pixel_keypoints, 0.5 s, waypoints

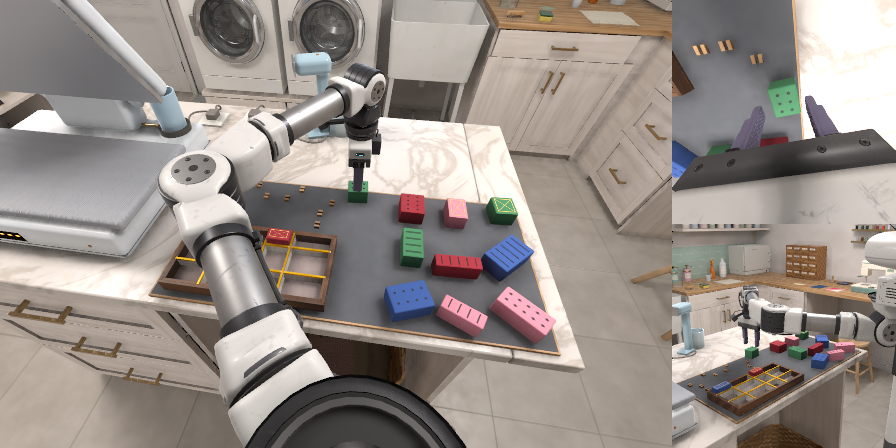R 53 -113 757, 0 66 75, 6 -75 66, 57. Base. Head 9 49. Camera 1451, 0 -66 -75

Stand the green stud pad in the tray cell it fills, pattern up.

R524366506521447506522416505 B500500500
